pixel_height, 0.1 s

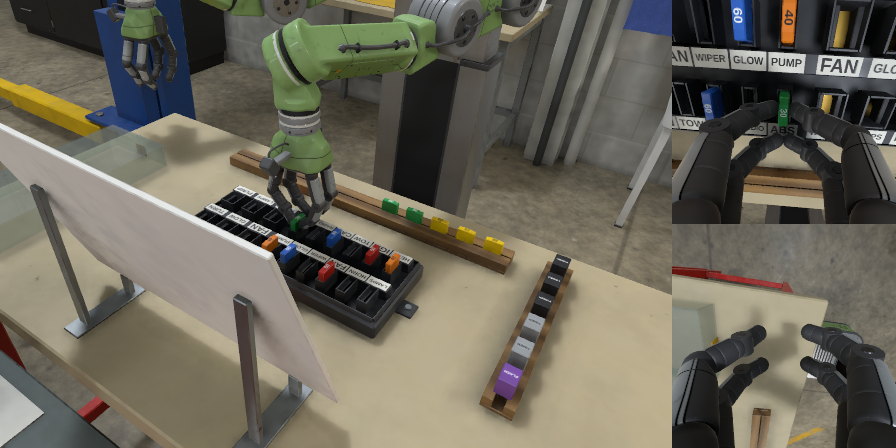R -383 414 1081, 0 100 0, 39 0 92, 32, tips 18 -24 146, 18 24 146, -18 24 146, -18 -24 146. L -34 472 665, 4 100 -3, -85 5 52, 8, tips 18 11 145, 18 -12 146, -18 -8 146, -18 7 145. Base. Camera 530, 2 59 80, 100 -4 0

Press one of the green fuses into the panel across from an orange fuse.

R153077116500500500501t500500500i500500500m500500500r500500500 L303205073500500500503t500501499i500499499m500499499r500501499 B500500500
